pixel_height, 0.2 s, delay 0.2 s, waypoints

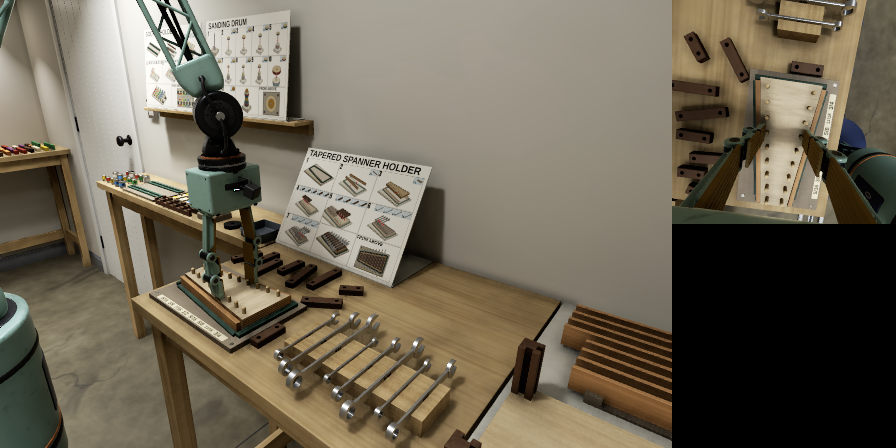R -217 411 791, 1 100 -1, -66 0 -75, 73. Base. Camera 481, 0 34 94, 100 1 0

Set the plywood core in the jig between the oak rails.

R233280062500500500491 B500500500
